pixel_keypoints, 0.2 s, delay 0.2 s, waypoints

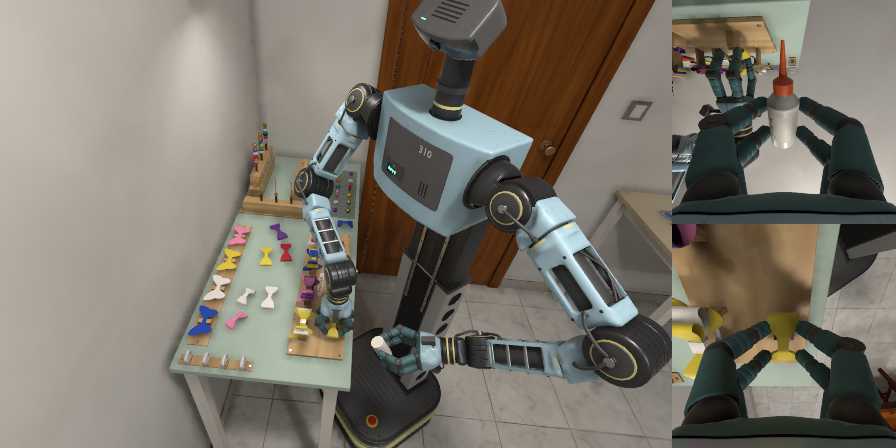R -6 291 1052, -7 75 65, 100 10 0, 24, tips 18 -20 131, 19 19 131, -19 21 131, -19 -23 131. L 119 308 899, -96 8 28, -17 64 -75, 27, tips 19 21 131, 19 -23 131, -19 -22 131, -19 21 131. Base. Camera 963, 7 -76 -65

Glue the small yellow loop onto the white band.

R500613504491651503503652504t500503499i500495499m500496499r500504499 L598687500547695506548677494t500495499i500507499m500506499r500494499 B500500500
